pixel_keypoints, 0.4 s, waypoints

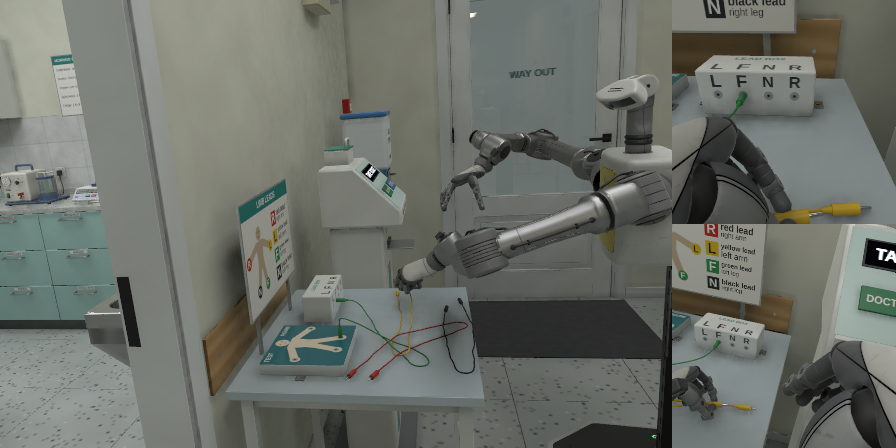R 423 -59 1749, -6 98 -18, -95 0 31, 104, tips 9 -10 133, 25 112 135, 6 113 135, -11 113 131. L 233 210 1693, -3 69 72, 98 -12 15, 0, tips 18 -40 122, 20 -62 123, 7 -48 68, -11 -46 61. Base. Camera 652, -8 -97 -23

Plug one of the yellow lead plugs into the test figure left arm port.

R625421500t500500500i500500500m500500500 L552542489556591471551591472t502482492i503515492m500500500r500500500
